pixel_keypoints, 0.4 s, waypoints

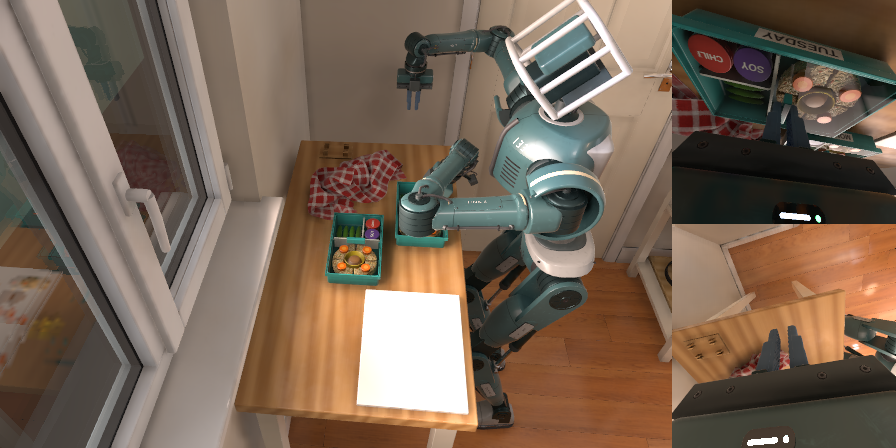R 251 -387 1746, 3 71 70, 99 5 -10, 13. L 249 -57 1537, -41 62 67, -10 70 -71, 9. Base. Camera 1099, -3 -72 -70

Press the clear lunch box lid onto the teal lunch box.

L608428501585473503585466499
